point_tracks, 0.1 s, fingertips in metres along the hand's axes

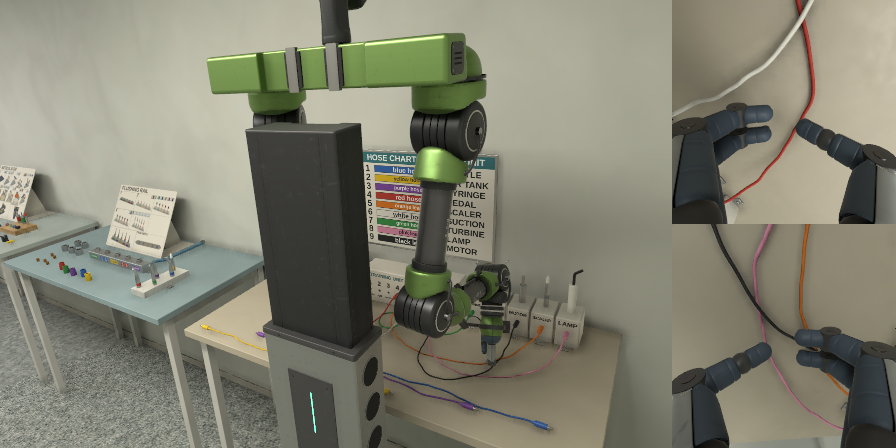R 425 372 1304, 10 87 49, 21 -50 84, 22, tips 0 -20 130, 12 18 130, -12 19 130. L -97 293 1653, 16 91 38, -83 33 -45, 22, tips 0 20 129, 12 -19 131, -12 -19 130. Base. Camera 866, -8 -94 -33
0: (490.6, 324.2, 1.245)
1: (488.5, 362.8, 1.286)
2: (487.5, 351.6, 1.321)
3 thumb: (0.000, -0.020, 0.130)
4 index: (0.012, 0.018, 0.130)
5 middle: (-0.012, 0.019, 0.130)
10: (300.9, 276.5, 1.607)
11: (302.2, 308.7, 1.643)
12: (312.3, 303.8, 1.662)
13 thumb: (0.000, 0.020, 0.129)
14 index: (0.012, -0.019, 0.131)
15 middle: (-0.012, -0.019, 0.130)
base: (0.000, 0.000, 0.000)

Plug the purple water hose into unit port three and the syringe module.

0: (504.7, 334.1, 1.205)
1: (502.4, 374.9, 1.241)
2: (503.9, 363.8, 1.275)
3 thumb: (0.000, -0.020, 0.129)
4 index: (0.012, 0.019, 0.130)
10: (295.4, 281.4, 1.589)
11: (297.2, 313.8, 1.625)
12: (306.3, 308.0, 1.649)
14 index: (0.012, -0.018, 0.130)
15 middle: (-0.012, -0.018, 0.130)
